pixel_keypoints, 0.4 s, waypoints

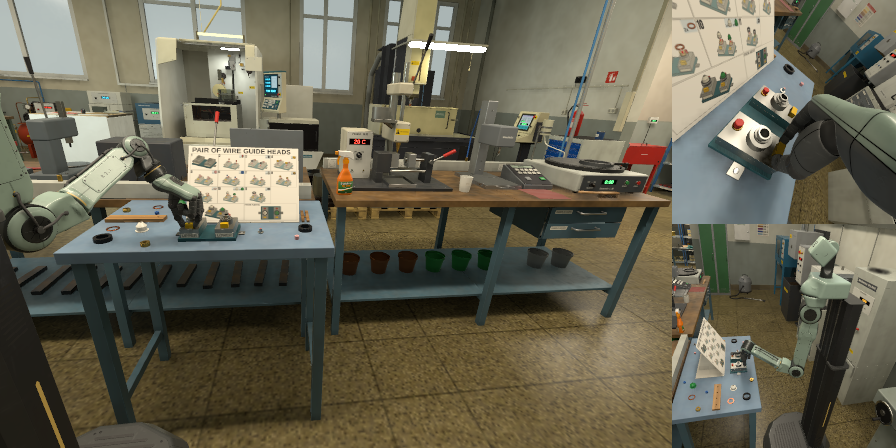R -482 -7 1035, -5 93 37, 99 0 15, 9, tips 20 37 148, 21 76 150, 8 53 83, -13 49 74. Base. Camera 1320, 5 -93 -37

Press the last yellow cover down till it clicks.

R349441499350495500356495499t500507498i501492498m500500494r500501496 B500500500
